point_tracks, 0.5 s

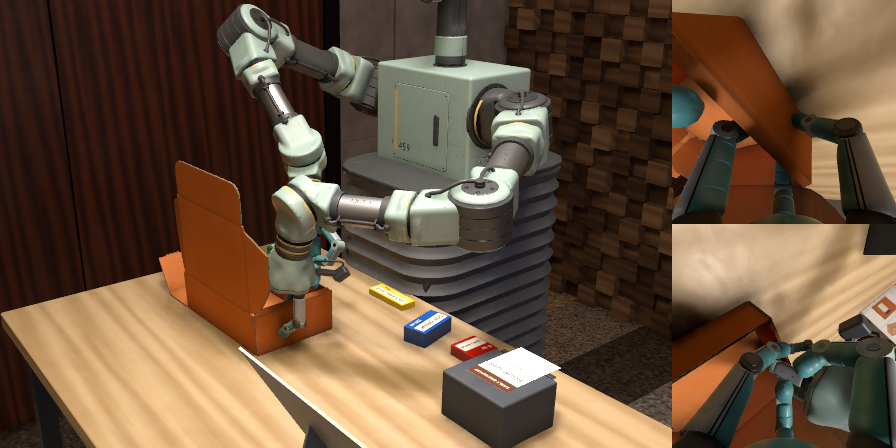R -40 98 1364, 9 96 -26, -24 -23 -94, 10, tips 0 0 147, 17 9 108, -16 10 108. L -99 172 1341, -19 86 48, 59 49 -64, 14, tips 0 18 144, 11 -9 142, -9 -7 142. Base. Camera 657, -1 -94 -34
0: (306.9, 213.4, 1.395)
1: (314.5, 280.6, 1.378)
2: (310.0, 277.9, 1.350)
3: (0.000, 0.000, 0.147)
4: (0.017, 0.009, 0.108)
5: (-0.016, 0.010, 0.108)
10: (288.4, 265.3, 1.283)
11: (282.6, 328.9, 1.330)
12: (272.0, 317.7, 1.351)
13: (0.000, 0.018, 0.144)
14: (0.011, -0.009, 0.142)
15: (-0.009, -0.007, 0.142)
base: (0.000, 0.000, 0.000)

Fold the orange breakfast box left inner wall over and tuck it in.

0: (306.8, 225.6, 1.403)
1: (313.6, 292.2, 1.382)
2: (310.6, 290.5, 1.363)
4: (0.017, 0.010, 0.109)
5: (-0.017, 0.010, 0.108)
10: (288.4, 267.4, 1.284)
11: (280.5, 328.4, 1.336)
12: (274.2, 321.6, 1.349)
13: (-0.001, 0.012, 0.142)
14: (0.012, -0.008, 0.142)
15: (-0.007, 0.003, 0.138)
